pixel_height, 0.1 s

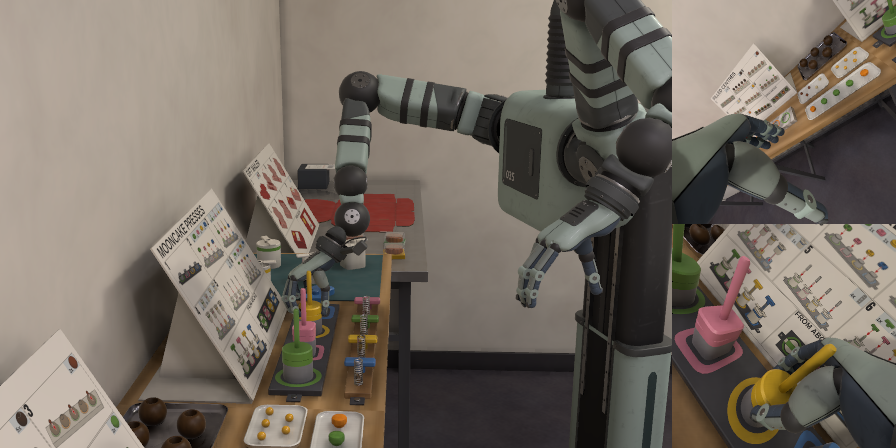R -66 581 1484, 1 97 -25, -98 -4 -18, 36, tips 15 8 104, 20 55 105, 6 57 104, -9 36 47. L 272 352 954, 0 100 0, 97 0 25, 81, tips 13 10 103, 18 -89 104, 3 -89 105, -11 -90 102. Base. Camera 625, 0 26 96, 100 2 0

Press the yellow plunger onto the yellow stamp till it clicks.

R306311041501500500485t502537490i498485495m499485495r500500500 L558290273500500500500 B500500500
